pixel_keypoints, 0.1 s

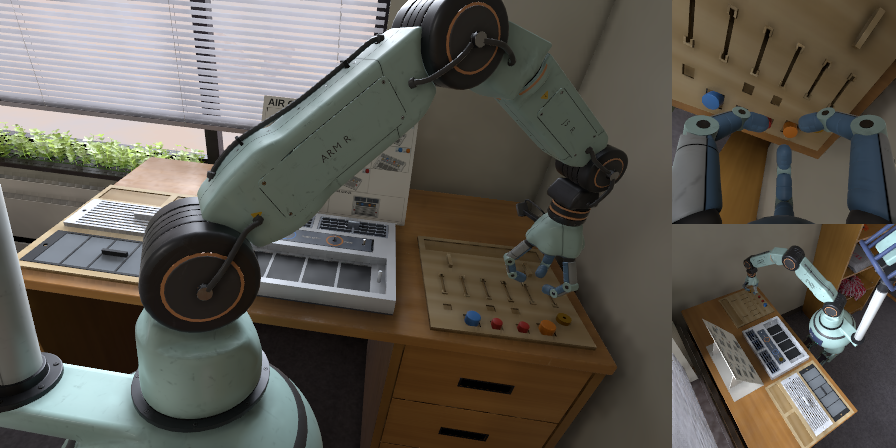R 385 114 757, -7 84 54, 98 16 -11, 37, tips 0 -27 133, 23 13 133, -23 13 133. Base. Camera 562, 7 -84 -54

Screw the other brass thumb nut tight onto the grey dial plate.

R749527492709600490737606494t500500500i500500500m500500500 B500500500
